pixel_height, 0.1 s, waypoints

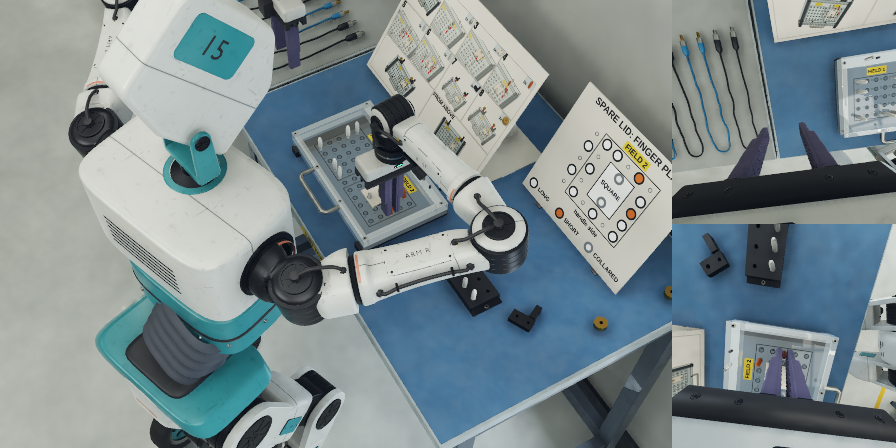R 55 1351 994, 0 100 0, -88 0 -47, 8. L -151 1274 1347, 0 100 0, 46 0 -89, 56. Base. Camera 1402, -3 82 58, 100 4 0

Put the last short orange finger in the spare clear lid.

R389205052500500499507 L286051128500500500500 B500500500
